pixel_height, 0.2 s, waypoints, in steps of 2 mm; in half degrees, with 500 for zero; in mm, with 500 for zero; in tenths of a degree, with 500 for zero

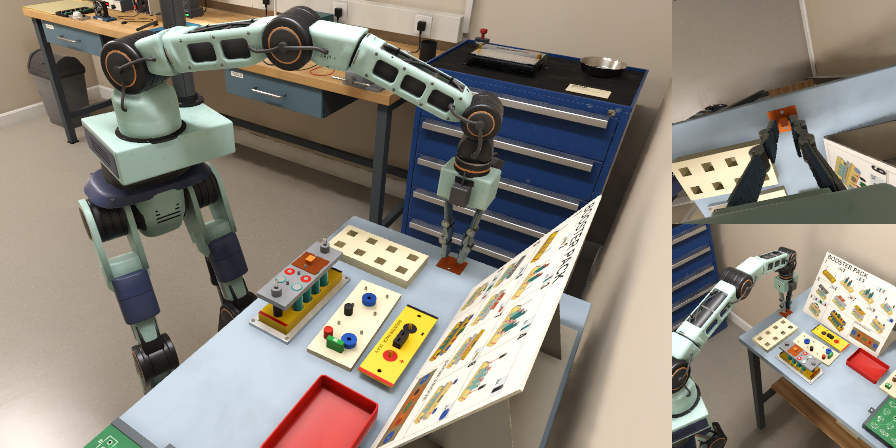R 254 598 801, 0 100 0, 84 1 -54, 22. Base. Camera 1488, 1 56 83, 100 -3 0

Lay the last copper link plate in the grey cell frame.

R453254438
